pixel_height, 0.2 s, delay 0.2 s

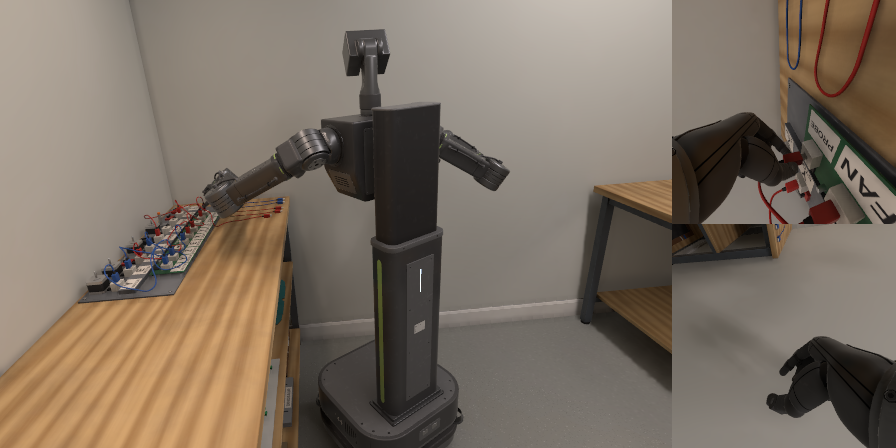R 342 389 1758, 14 68 72, -95 -12 30, 17, tips 13 19 104, 13 60 105, 5 36 62, -8 34 55, -18 33 50. L -563 469 1536, -77 64 -6, 9 2 -100, 3, tips 13 -29 104, 13 -51 105, 6 -37 54, -8 -36 49, -18 -34 44. Base. Camera 526, -2 36 93, 100 6 0

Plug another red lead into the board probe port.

R416160138500500500499t500500500i500500500m500500500r500500500l501500499 L204204058501502497497t502491497i501508497m500500499r499499499l500500499
